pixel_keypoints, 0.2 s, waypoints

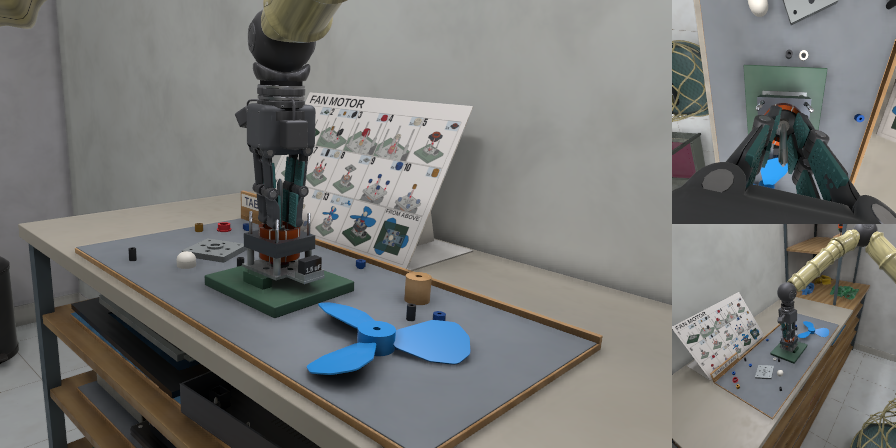R -78 -17 844, -3 97 25, 86 -10 50, 20. Camera 326, 3 -97 -26

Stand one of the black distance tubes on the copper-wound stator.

R444325493431457493456454493
